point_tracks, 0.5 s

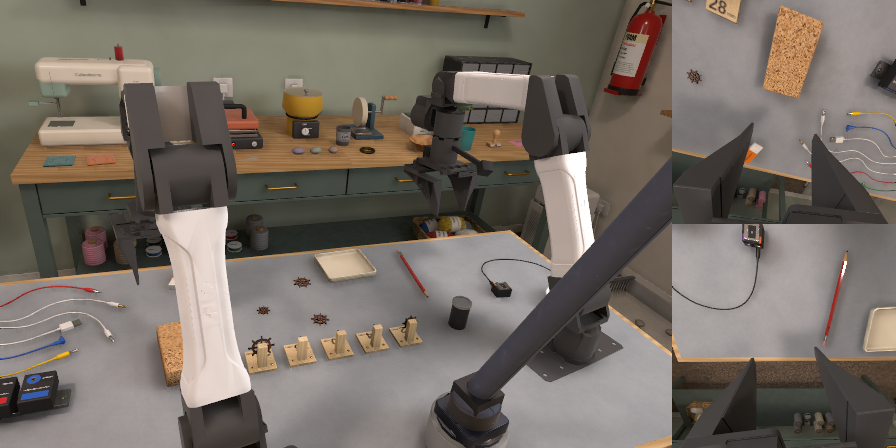R 241 -35 1030, -7 91 40, -85 15 -50, 75. L -269 76 760, -12 90 42, -87 11 -49, 75. Camera 541, 8 -88 -46
0: (459.0, 151.4, 0.983)
1: (465.3, 203.7, 1.054)
2: (432.1, 209.6, 1.007)
10: (160.3, 201.1, 0.710)
11: (130.3, 276.9, 0.737)
12: (193.6, 267.0, 0.784)

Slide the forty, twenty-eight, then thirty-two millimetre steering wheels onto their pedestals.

10: (217.8, 230.8, 0.657)
11: (178.4, 294.1, 0.708)
12: (235.4, 289.1, 0.746)
